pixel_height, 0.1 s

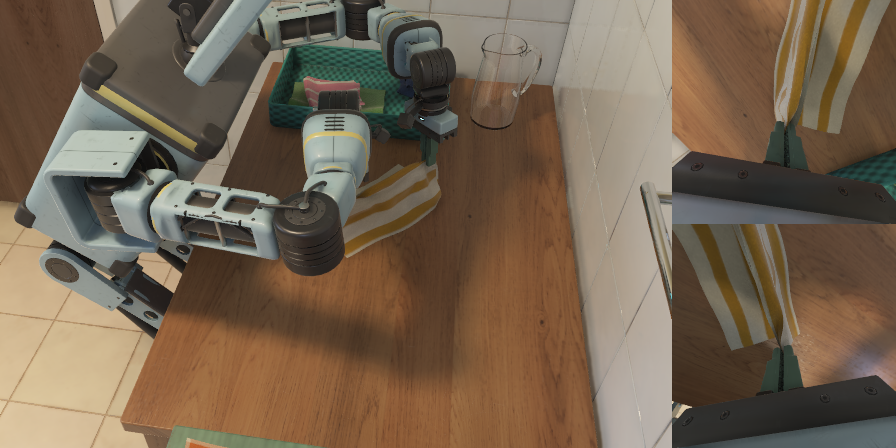R 16 905 993, 4 100 -7, 57 -8 -81, 3. L 197 900 1124, 5 100 -7, -58 9 81, 3. Base. Camera 1021, 0 70 72, 100 0 0

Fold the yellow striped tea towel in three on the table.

R334198103492501496498 L418155107494500496501 B500500500
